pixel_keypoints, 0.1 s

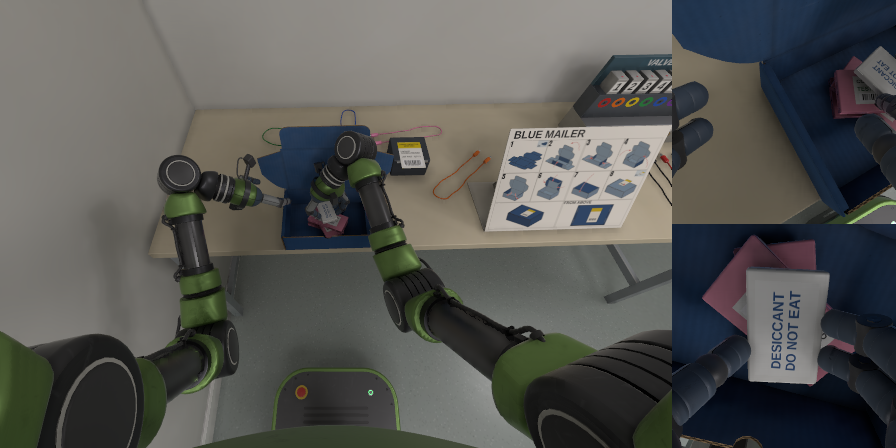R -24 -36 846, -2 47 88, 90 -37 22, 40, tips 0 -29 145, 12 30 147, -12 27 146. L -173 -81 774, 34 -8 94, 86 42 -28, 85, tips 0 52 146, 12 -51 147, -12 -50 147. Base. Head 0 58. Camera 1576, 0 -53 -85

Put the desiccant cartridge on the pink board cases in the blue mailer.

R491452524484490523498482520t500504499i500494499m500497499 L385450508433454504406430496t500495500i500507500m500506500 B500500500 E499500
